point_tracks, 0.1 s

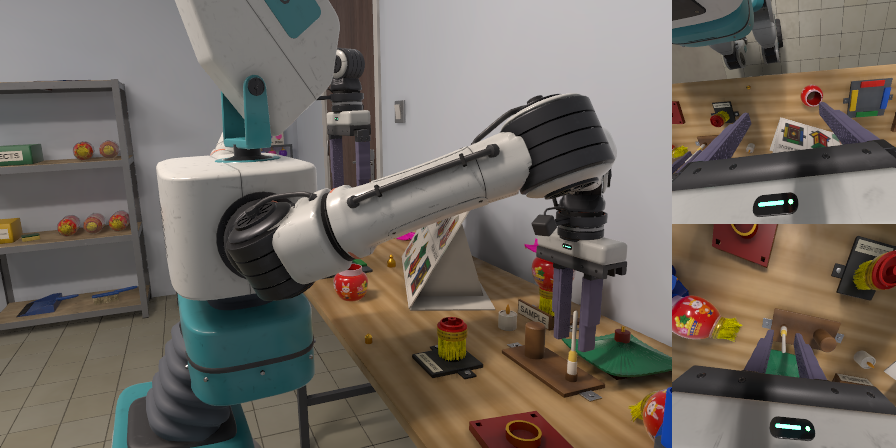R 378 179 791, 5 98 22, -36 -19 92, 38. L 30 -71 1062, 4 98 21, -36 -19 92, 128. Base. Camera 443, -4 -98 -22
0: (577.3, 263.2, 0.765)
1: (587.9, 343.0, 0.764)
2: (558.7, 328.5, 0.817)
10: (347.1, 132.9, 1.036)
11: (336.7, 185.8, 1.130)
12: (363.3, 194.5, 0.994)
base: (0.000, 0.000, 0.000)

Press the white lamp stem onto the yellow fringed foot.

0: (576.6, 273.7, 0.768)
1: (587.1, 353.1, 0.767)
2: (558.1, 338.1, 0.821)
